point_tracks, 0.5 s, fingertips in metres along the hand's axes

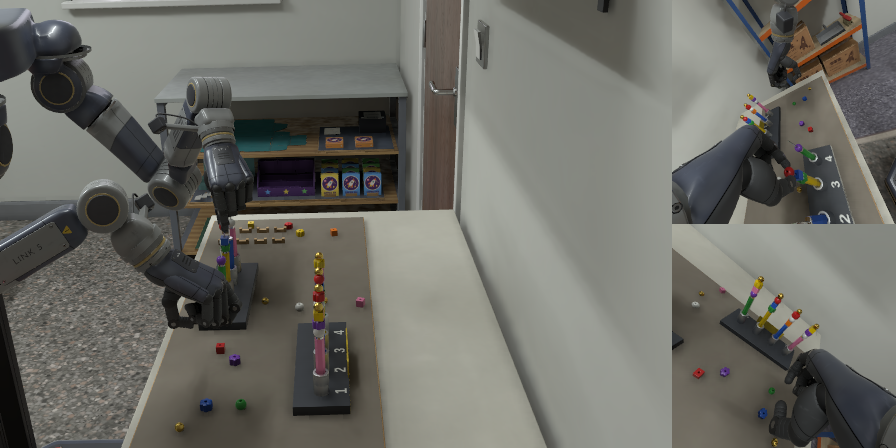R -194 156 1102, 2 92 40, 100 -3 0, 14, tips 17 26 106, 17 68 108, 7 44 74, -10 40 66, -21 39 59. L -202 -3 1349, 2 92 39, -35 -36 87, 4, tips 15 -32 124, 16 -58 126, 7 -45 65, -10 -43 57, -22 -41 52. Base. Camera 1462, -3 -92 -39
0: (195.0, 255.9, 1.055)
1: (191.3, 329.7, 1.102)
2: (214.7, 329.1, 1.102)
3 thumb: (0.017, 0.026, 0.106)
4 index: (0.017, 0.068, 0.108)
5 middle: (0.007, 0.044, 0.074)
6 ring: (-0.010, 0.040, 0.066)
7 little: (-0.021, 0.039, 0.059)
10: (216.8, 157.8, 1.302)
11: (221.1, 219.1, 1.359)
12: (224.0, 223.8, 1.339)
13 thumb: (0.015, -0.032, 0.124)
14 index: (0.016, -0.058, 0.126)
15 middle: (0.007, -0.045, 0.065)
16 ring: (-0.010, -0.043, 0.057)
17 little: (-0.022, -0.041, 0.052)
base: (0.000, 0.000, 0.000)

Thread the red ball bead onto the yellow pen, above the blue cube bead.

0: (195.0, 255.9, 1.055)
1: (191.3, 329.6, 1.102)
2: (214.6, 329.0, 1.102)
3 thumb: (0.017, 0.027, 0.106)
5 middle: (0.007, 0.044, 0.073)
10: (216.7, 164.5, 1.308)
11: (221.2, 225.6, 1.363)
12: (223.6, 229.7, 1.346)
13 thumb: (0.016, -0.039, 0.122)
14 index: (0.017, -0.051, 0.123)
